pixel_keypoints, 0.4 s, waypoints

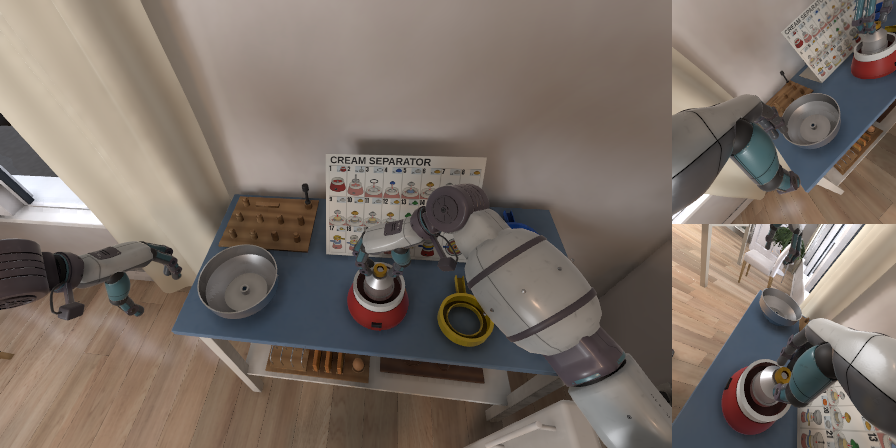R 104 104 750, 4 63 77, -96 -20 21, 34, tips 21 31 153, 33 85 154, 9 85 155. L -386 139 687, 6 64 76, -42 71 -57, 76, tips 21 -9 153, 34 -106 154, 9 -106 154. Base. Camera 810, -6 -65 -76

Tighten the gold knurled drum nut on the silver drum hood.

R549516503553563508533564492t500500500i500500500m500500500 L288548500301626498336567503t500500500i500500500m500500500 B500500500
